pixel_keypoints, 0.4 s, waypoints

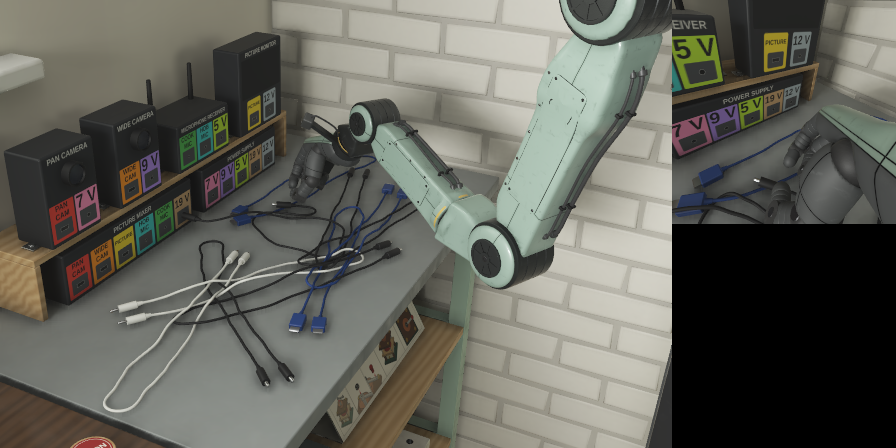R -82 -57 1575, -51 79 34, -11 -46 88, 11, tips 22 35 129, 23 78 131, 8 53 90, -14 48 79. Base. Camera 707, 2 -89 -46

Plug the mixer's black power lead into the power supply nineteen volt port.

R485400508452480505451468508t500500500i500500500m500500500r500500499 B500500500
